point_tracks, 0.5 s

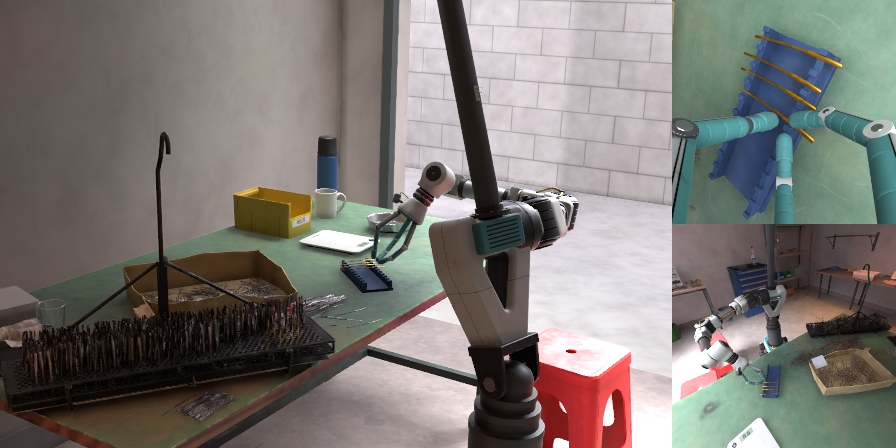R 123 99 2601, -59 80 8, 79 55 28, 12, tips 0 -13 199, 11 6 199, -11 6 199. Base. Camera 843, 1 -96 -27
0: (402.0, 223.8, 2.591)
1: (373.1, 254.1, 2.596)
2: (381.7, 260.1, 2.605)
3: (0.000, -0.013, 0.199)
4: (0.011, 0.006, 0.199)
5: (-0.011, 0.006, 0.199)
base: (0.000, 0.000, 0.000)

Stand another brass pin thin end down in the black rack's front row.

0: (410.7, 234.1, 2.613)
1: (377.7, 259.1, 2.603)
2: (384.5, 266.4, 2.616)
3: (0.000, -0.012, 0.199)
